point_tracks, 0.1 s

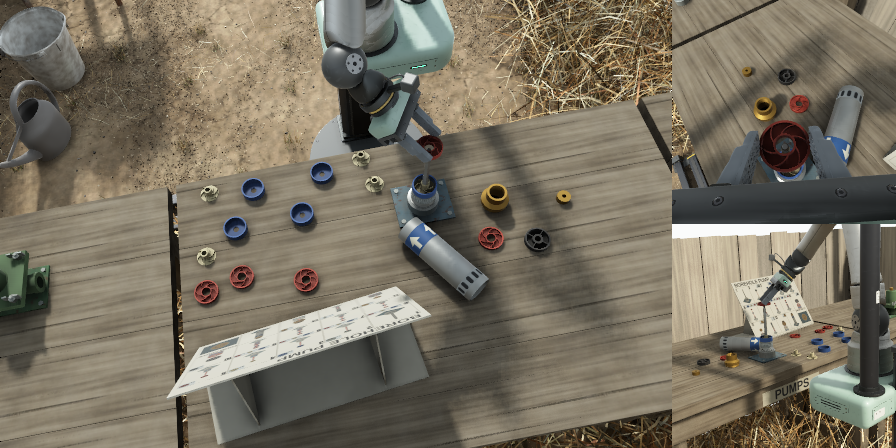R 173 -150 1059, 71 52 47, -35 85 -40, 49. Base. Camera 1124, -8 -45 -89
0: (384.7, 102.4, 1.002)
1: (433.2, 127.9, 1.073)
2: (422.5, 157.3, 1.045)
base: (0.000, 0.000, 0.000)

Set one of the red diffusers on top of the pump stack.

0: (384.7, 106.9, 1.013)
1: (431.5, 135.1, 1.081)
2: (423.3, 157.6, 1.059)
